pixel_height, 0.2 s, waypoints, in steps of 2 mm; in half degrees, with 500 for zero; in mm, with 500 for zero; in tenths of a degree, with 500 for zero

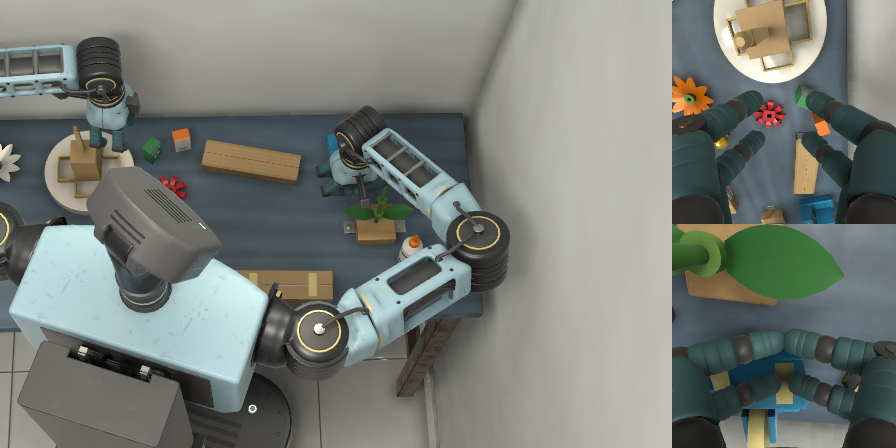R 155 1837 784, 0 100 0, -98 0 -19, 0, tips 19 -7 108, 19 7 107, -19 10 108, -19 -10 108. L -251 1716 823, 0 100 0, 16 0 99, 31, tips 19 24 131, 19 -23 131, -19 -24 131, -19 23 131. Base. Camera 2667, 7 93 36, 100 -7 0

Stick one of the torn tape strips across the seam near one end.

R350179427500500500501t500500499i500500500m500498499r500502499 L116129475500500500500t500500500i500500500m500500500r500500500 B500500500
